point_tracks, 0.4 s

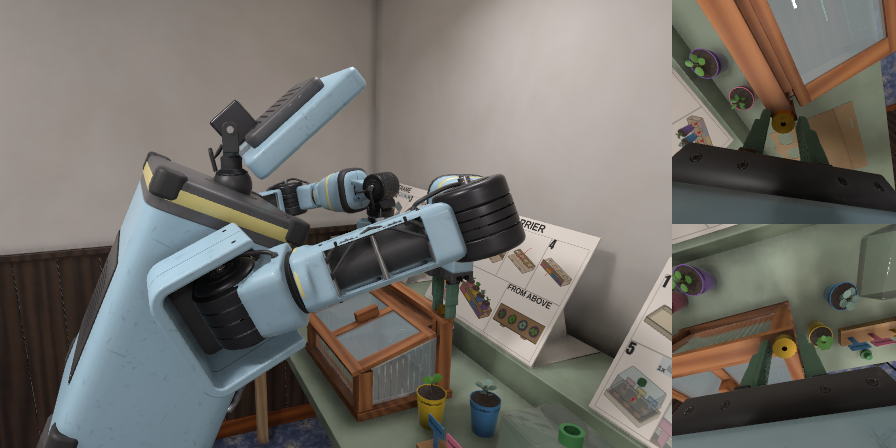R 219 170 956, 0 98 22, 36 21 -91, 35. L 111 110 1214, 0 97 23, -95 -7 31, 35. Base. Camera 580, 0 -97 -22
0: (446.1, 250.0, 0.929)
1: (435.5, 302.1, 0.981)
2: (450.7, 312.0, 0.931)
10: (379.3, 220.2, 1.187)
11: (367.9, 264.5, 1.222)
12: (388.6, 266.6, 1.205)
base: (0.000, 0.000, 0.000)

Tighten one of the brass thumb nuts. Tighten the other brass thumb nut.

0: (446.1, 249.9, 0.929)
1: (429.4, 305.3, 0.963)
2: (456.9, 308.5, 0.947)
10: (379.2, 220.1, 1.187)
11: (369.9, 267.3, 1.199)
12: (386.5, 263.7, 1.229)
